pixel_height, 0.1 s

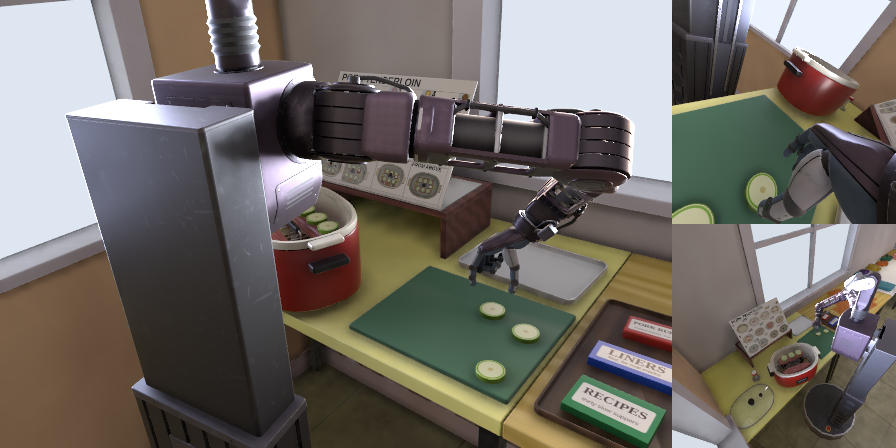R 252 551 852, -10 98 -18, -89 -1 45, 39, tips 12 4 105, 12 75 105, 5 37 62, -8 34 56, -18 33 50. Base. Camera 628, -3 43 90, 100 8 0

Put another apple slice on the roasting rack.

R493285072500500499501t500500500i500500500m500500500l499500499 B500500500
